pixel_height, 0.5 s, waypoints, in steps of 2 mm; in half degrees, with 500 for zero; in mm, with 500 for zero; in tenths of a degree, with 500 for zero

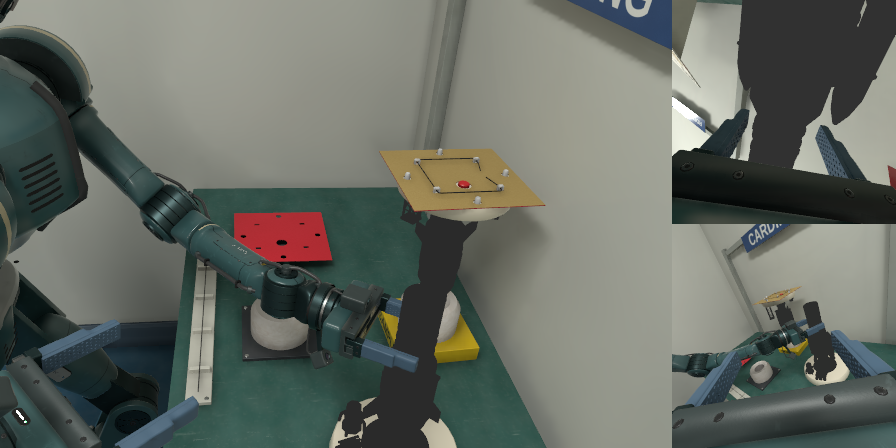R -146 411 378, 65 7 75, 75 10 -66, 110. L 153 550 585, 91 0 -41, 41 0 91, 82. Base. Camera 1505, 4 54 84, 100 -7 0

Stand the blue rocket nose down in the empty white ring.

R142370547 L423342477501500501497 B500500500
